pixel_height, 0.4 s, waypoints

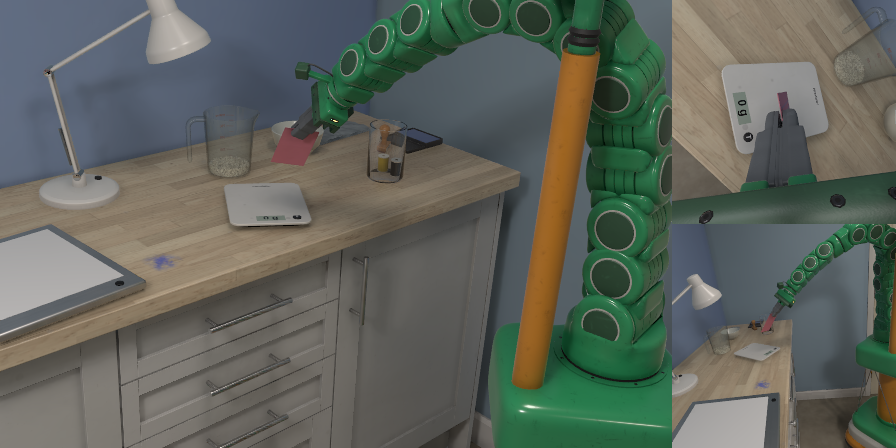R -42 575 1707, -57 72 41, -9 -55 83, 2. Camera 793, 2 41 91, 100 -5 0

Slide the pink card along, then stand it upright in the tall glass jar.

R337096253472536498498
